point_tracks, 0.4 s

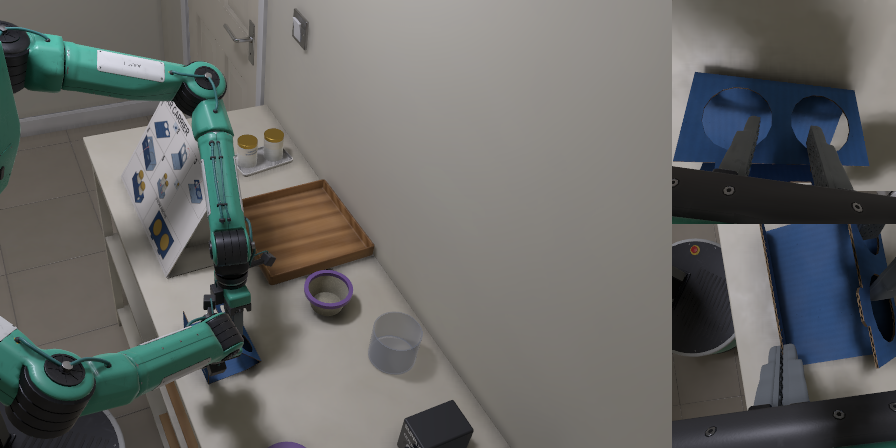R -276 293 1510, -28 39 88, 90 -22 39, 1. L -227 220 1582, -5 82 57, 43 53 -73, 44. Base. Camera 1318, 10 -74 -67
0: (212.4, 347.6, 1.405)
1: (200.2, 362.6, 1.506)
2: (209.8, 359.7, 1.514)
10: (231.0, 280.0, 1.514)
11: (237.6, 331.2, 1.559)
12: (228.1, 313.0, 1.606)
base: (0.000, 0.000, 0.000)

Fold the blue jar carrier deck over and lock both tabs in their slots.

0: (212.5, 348.1, 1.405)
1: (200.9, 363.1, 1.506)
2: (210.1, 360.3, 1.514)
10: (234.0, 282.5, 1.524)
11: (227.2, 333.5, 1.561)
12: (219.5, 319.4, 1.596)
